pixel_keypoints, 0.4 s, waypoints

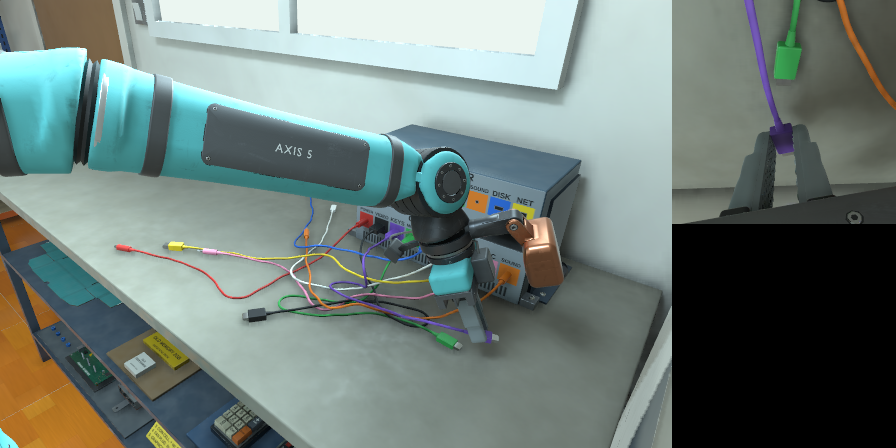R 197 144 620, 38 88 29, 35 -43 83, 16. Base. Camera 465, 1 -89 -46

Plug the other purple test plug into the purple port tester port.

R592481512620594533619582513 B500500500
